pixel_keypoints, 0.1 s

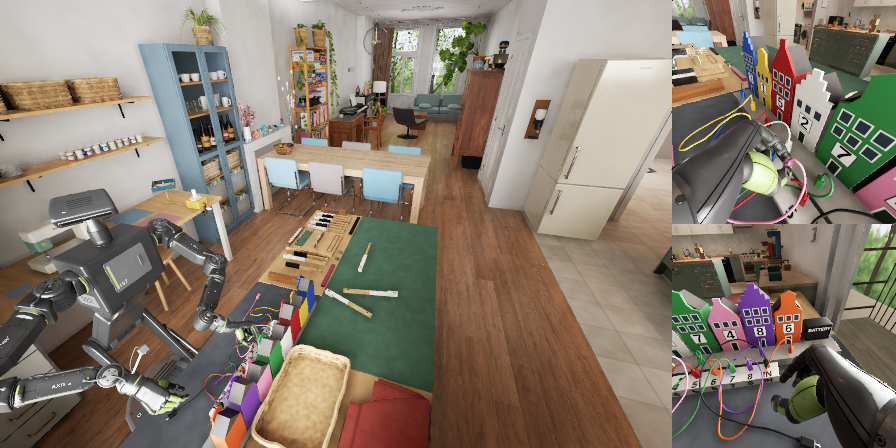R -517 571 947, 44 45 77, 72 33 -61, 10, tips 15 29 124, 15 64 125, 6 44 74, -10 40 66, -22 39 60. L -334 491 1144, 49 87 5, -62 39 -68, 0, tips 11 -38 123, 19 -59 125, 6 -45 62, -10 -43 56, -22 -42 50. Base. Camera 1077, -2 -86 -51

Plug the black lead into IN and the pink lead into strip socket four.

R314751500346744503350756497t500500500i499500500m500500500l500500500 L403642504416682504420677504t505488496i499514495m500500500r500500500l500500500 B500500500
